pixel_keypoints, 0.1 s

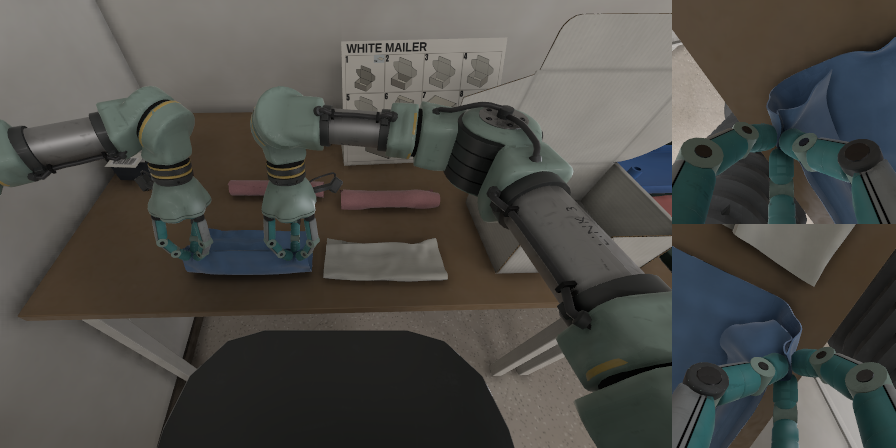R -78 49 554, 0 82 57, 0 57 -82, 5, tips 0 -5 145, 10 8 147, -11 7 147. L -268 50 554, -6 82 56, -2 -57 82, 4, tips 0 5 145, 11 -8 147, -10 -8 147. Base. Head 0 50. Camera 534, 0 -64 -77

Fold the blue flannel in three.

R453441527459524506457533513t500504498i500498500m500498500 L348441528361525507357533514t500495497i499502500m500502500 B500500500
